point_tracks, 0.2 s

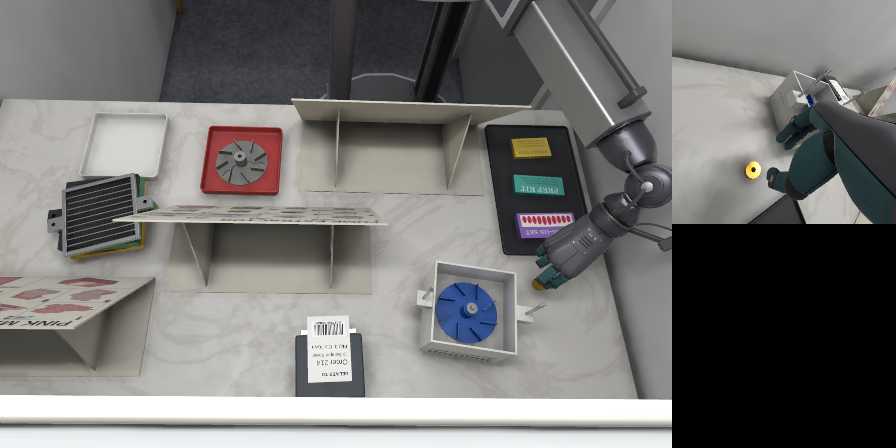R 413 93 858, -3 40 92, -78 56 -27, 35, tips 14 22 122, 24 73 123, 6 73 123, -8 31 78, -18 32 70. Base. Camera 902, 3 -40 -92
0: (587.3, 250.6, 0.748)
1: (562.1, 263.6, 0.866)
2: (543.2, 280.9, 0.851)
3: (0.014, 0.022, 0.122)
4: (0.024, 0.073, 0.123)
5: (0.006, 0.073, 0.123)
6: (-0.008, 0.031, 0.078)
7: (-0.018, 0.032, 0.070)
base: (0.000, 0.000, 0.000)

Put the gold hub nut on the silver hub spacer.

0: (579.4, 256.6, 0.784)
1: (556.6, 267.9, 0.901)
2: (538.6, 285.3, 0.886)
6: (-0.008, 0.031, 0.077)
